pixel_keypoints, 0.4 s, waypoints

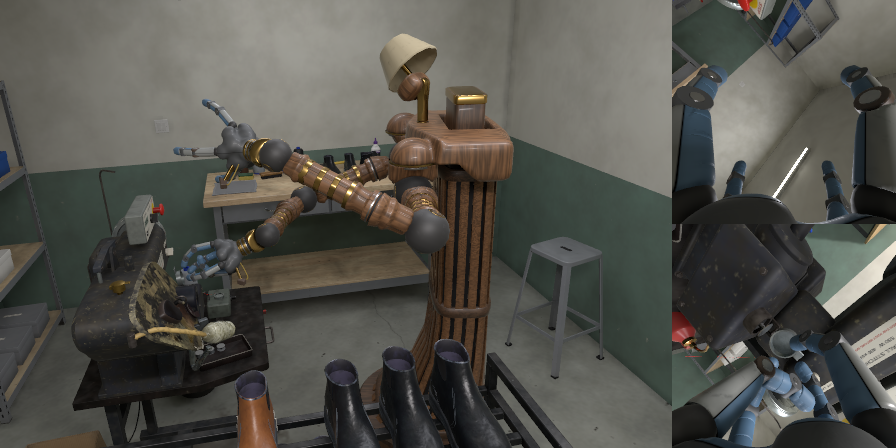R -480 163 1749, -89 45 -1, -41 -83 -39, 0, tips 0 34 122, 25 0 179, 0 38 179, -25 0 179. L -347 -232 1488, -70 -22 68, -71 32 -63, 195, tips 0 110 179, 110 0 179, 0 -110 179, -110 0 179. Base. Camera 1823, -4 -93 -36

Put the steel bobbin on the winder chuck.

R388564508358592508355585508t500500500i500500500m500500499r500500500 L402385500344390500409365500 B500500500
